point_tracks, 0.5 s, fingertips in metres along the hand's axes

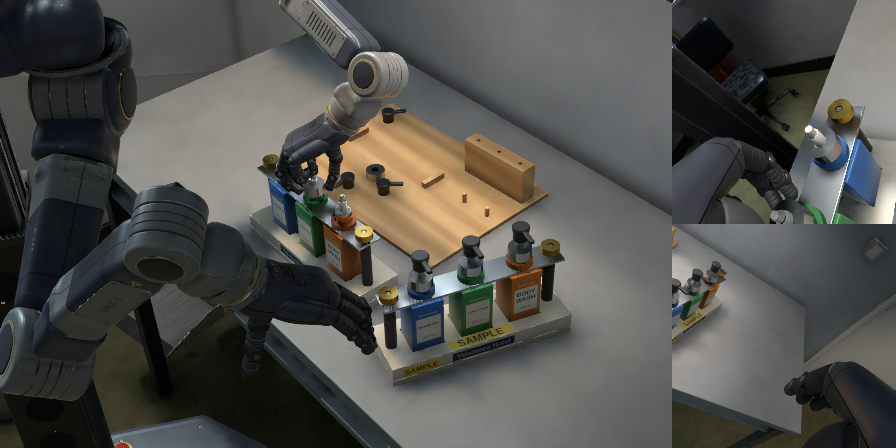R -33 127 1083, 7 77 63, 92 -29 26, 96, tips 15 -12 123, 21 106 124, 4 106 125, -13 107 122, -28 104 102. L -36 -65 1675, 7 78 63, 99 0 -11, 33, tips 16 -22 124, 24 -70 125, 6 -70 125, -10 -43 56, -22 -42 51. Base. Camera 1160, -7 -77 -63
0: (291.3, 259.3, 1.008)
1: (249.5, 365.1, 1.069)
2: (354.2, 328.8, 1.098)
3 thumb: (0.015, -0.012, 0.123)
4 index: (0.021, 0.106, 0.124)
5 middle: (0.004, 0.106, 0.125)
6 ring: (-0.013, 0.107, 0.122)
7 little: (-0.028, 0.104, 0.102)
10: (305.9, 119.2, 1.600)
11: (328.9, 182.3, 1.672)
12: (296.0, 182.5, 1.678)
13 thumb: (0.016, -0.022, 0.124)
14 index: (0.024, -0.070, 0.125)
15 middle: (0.006, -0.070, 0.125)
16 ring: (-0.010, -0.043, 0.056)
17 little: (-0.022, -0.042, 0.051)
base: (0.000, 0.000, 0.000)

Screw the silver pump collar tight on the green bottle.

0: (291.2, 257.6, 1.008)
1: (249.4, 363.5, 1.069)
2: (354.0, 327.3, 1.099)
10: (306.1, 118.4, 1.600)
11: (325.0, 172.3, 1.692)
12: (299.9, 190.8, 1.659)
13 thumb: (0.015, -0.020, 0.124)
14 index: (0.024, -0.075, 0.125)
15 middle: (0.006, -0.074, 0.125)
16 ring: (-0.010, -0.040, 0.064)
17 little: (-0.022, -0.039, 0.056)
